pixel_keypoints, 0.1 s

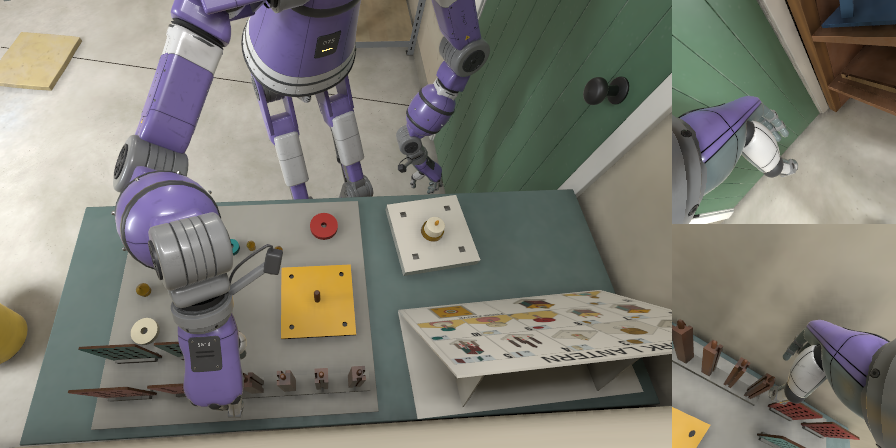R -132 210 523, -2 47 88, 7 88 -47, 32, tips 15 14 124, 15 79 125, 6 44 74, -10 40 66. L 295 -125 1317, -10 44 89, -96 -26 2, 40, tips 15 -19 124, 21 -74 125, 4 -74 125, -12 -75 122. Base. Camera 1572, 2 -46 -89

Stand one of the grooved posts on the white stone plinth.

R384710530405703521404755528t500505500i500495500m500500500r500500500 L596414500575440500594449500t500500500m500500500r500500500
